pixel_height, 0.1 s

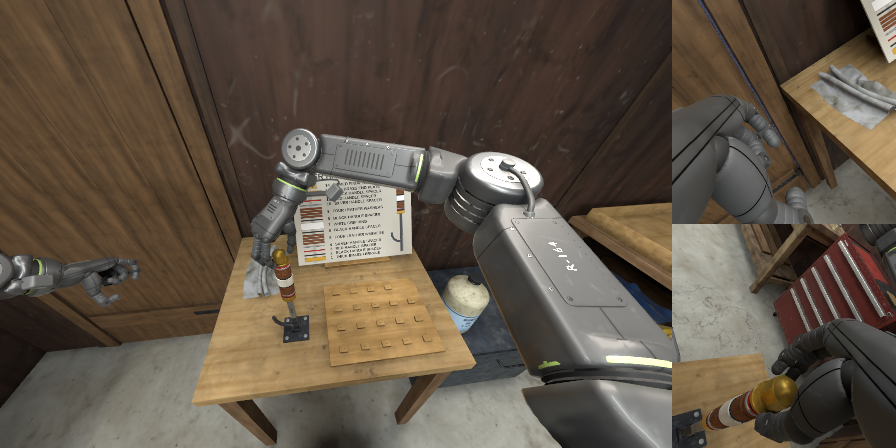R -110 325 307, 0 100 1, -67 0 -74, 34, tips 12 15 105, 20 62 106, 5 63 105, -8 34 55, -18 33 50. L -456 422 297, 34 94 -2, -5 0 -100, 26, tips 13 -13 91, 13 -66 91, 6 -37 63, -8 -33 55, -18 -33 50. Base. Camera 623, 0 62 78, 100 0 0

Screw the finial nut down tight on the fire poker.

R279254298500500500492t500505500i500495500m500496500l500500500 L128288201500500500499t500499500i500500500m500500500r500500500l500500500 B500500500
